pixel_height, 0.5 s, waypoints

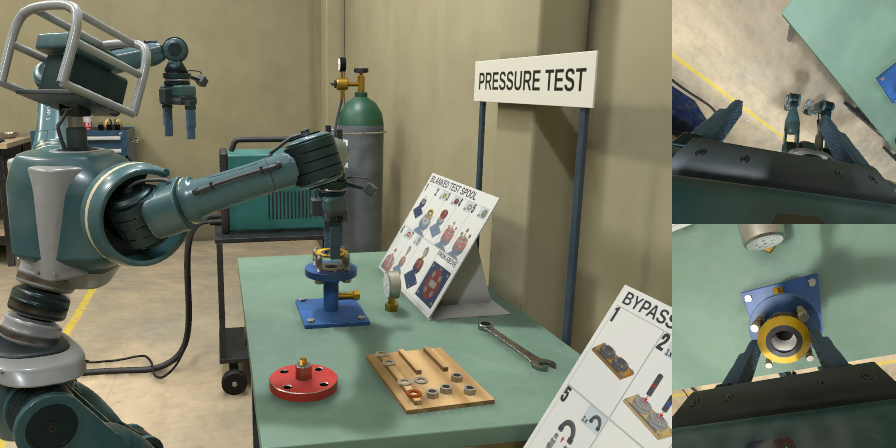R -8 350 1392, 0 100 1, 18 1 -98, 69. L -404 121 1711, 0 100 0, 65 0 -76, 110. Base. Camera 499, 0 21 98, 100 0 0

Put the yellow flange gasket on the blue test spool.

R330257129500500500494 B500500500
